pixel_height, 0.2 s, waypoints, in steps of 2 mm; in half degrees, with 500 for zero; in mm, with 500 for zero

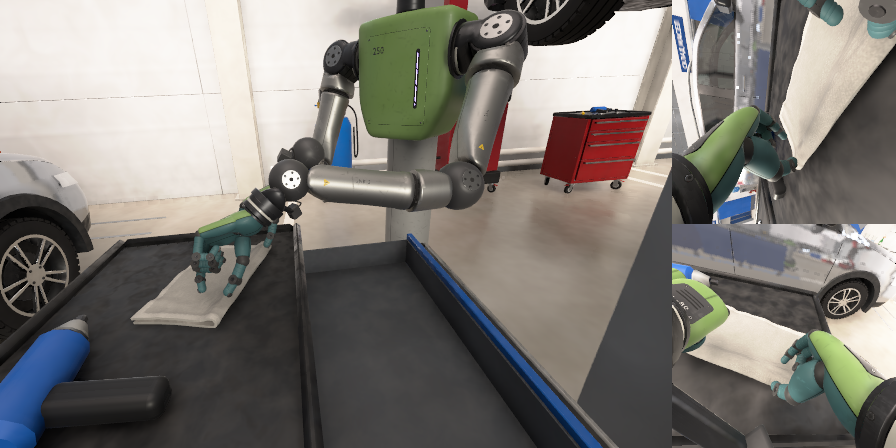R -187 297 600, -8 92 -38, -99 -2 16, 19, tips 15 23 124, 15 71 125, 6 44 74, -10 41 66, -21 39 59. L -217 297 431, -16 78 -61, 98 4 -20, 19, tips 15 -23 124, 15 -71 125, 6 -43 74, -10 -40 66, -22 -39 59. Camera 1163, -2 40 92, 100 4 0

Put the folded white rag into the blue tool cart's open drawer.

R256240433500500500499t500500500i500500500m500500500l500500499 L214285433500500500501t500500500i500500500m500500500r500500500l500500500
